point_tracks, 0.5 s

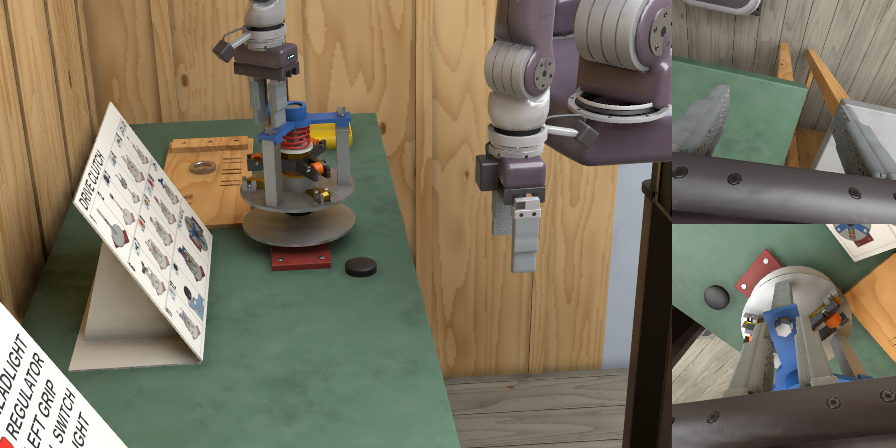R -108 -174 1821, 4 91 42, -85 -19 49, 24. L 217 24 1374, 3 91 42, 9 42 -91, 94. Base. Camera 856, -3 -91 -42
0: (264.0, 44.2, 1.771)
1: (279.7, 118.1, 1.811)
2: (257.6, 114.1, 1.832)
10: (515.5, 150.9, 1.324)
11: (523.4, 263.0, 1.323)
12: (501.8, 222.9, 1.426)
base: (0.000, 0.000, 0.000)

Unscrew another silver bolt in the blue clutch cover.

0: (264.3, 51.1, 1.776)
1: (274.1, 123.4, 1.822)
2: (263.4, 121.9, 1.830)
10: (515.6, 150.8, 1.324)
11: (523.4, 263.0, 1.323)
12: (501.8, 222.9, 1.426)
